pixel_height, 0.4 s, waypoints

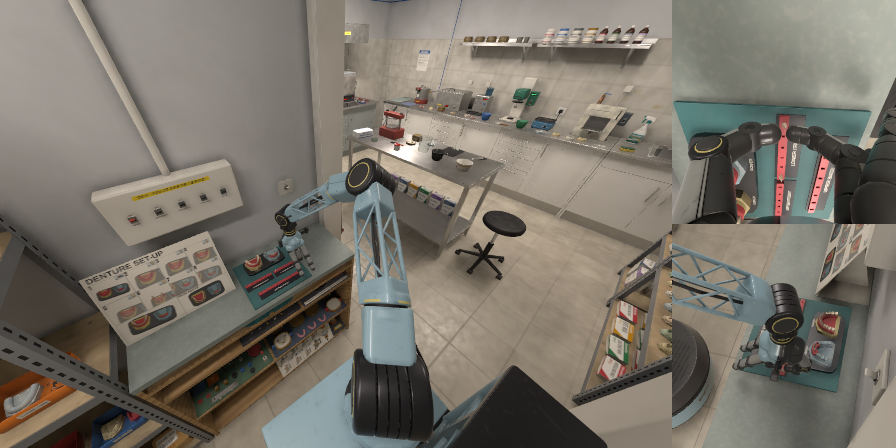R -216 880 789, 0 100 0, 63 0 -78, 5, tips 0 -16 158, 30 125 157, 0 13 160, -30 122 159. Camera 915, 0 64 77, 100 0 0

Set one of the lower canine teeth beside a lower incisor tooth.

R294259018500500500499t500500500i500500500m500500500r500502498
